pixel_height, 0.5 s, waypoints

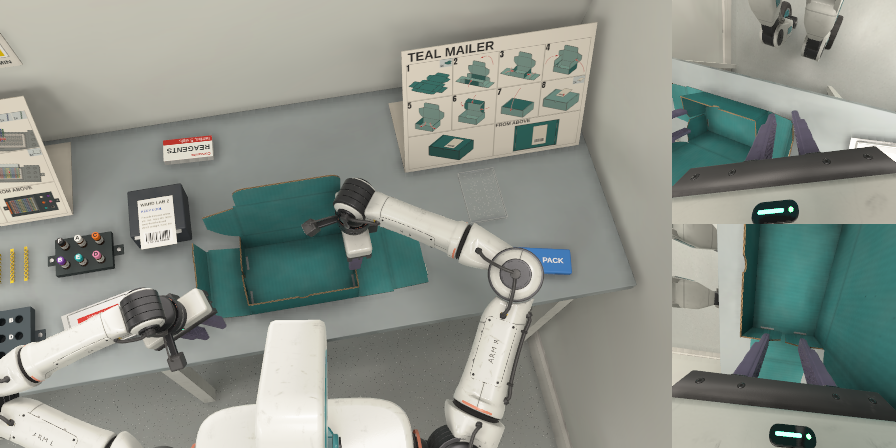R 30 1344 486, 0 100 -1, -18 1 98, 55. L -248 1312 313, 25 96 12, -83 28 -48, 30. Base. Camera 1427, 0 93 38, 100 0 0

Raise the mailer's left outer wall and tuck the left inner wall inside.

R351250071499500500501 L186292063506537491500 B500500500
